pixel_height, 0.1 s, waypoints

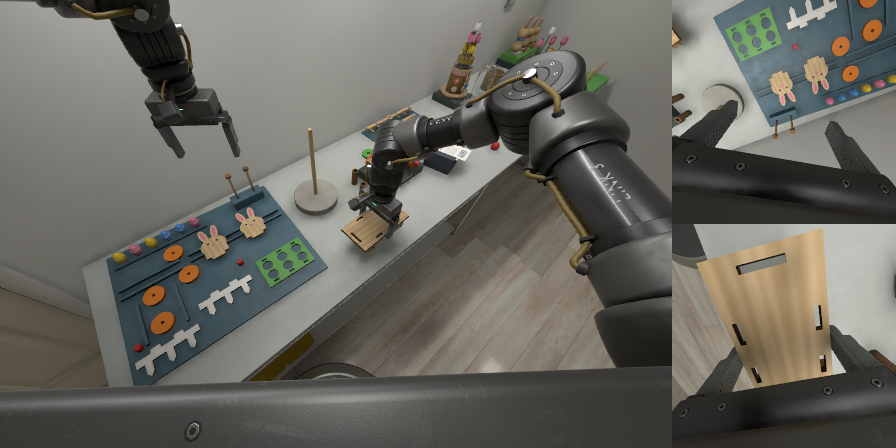R 119 607 447, 0 100 0, -66 0 75, 99. L -276 342 445, 0 100 0, -100 0 -3, 110. Base. Camera 699, 0 81 59, 100 0 0

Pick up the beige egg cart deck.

R375219107500502500490 L204144370 B500500500
